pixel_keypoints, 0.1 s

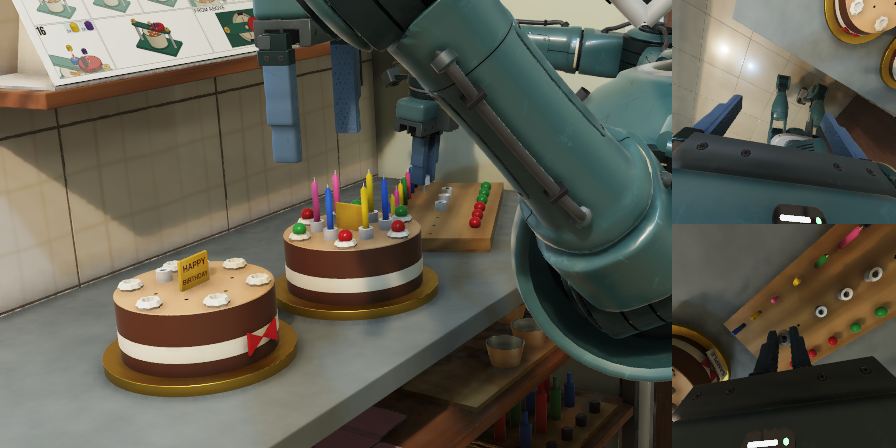R 132 -75 1497, -5 94 35, 60 -25 76, 17. L -13 -74 796, 6 96 27, 38 -27 88, 110. Base. Camera 427, -6 -96 -27

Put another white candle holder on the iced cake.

R569287475557410477569403475 L472138500 B500500500
